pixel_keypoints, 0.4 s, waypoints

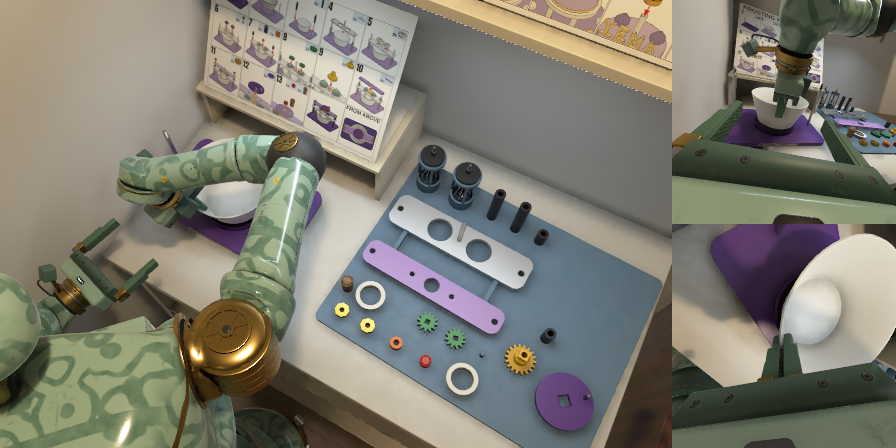R -278 -32 1256, 26 20 94, 63 -77 -1, 3. L -384 40 1164, 69 -67 25, 72 62 -33, 110. Base. Camera 2025, -4 -44 -90

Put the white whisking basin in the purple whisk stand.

R334457510361482509366472509 B500500500
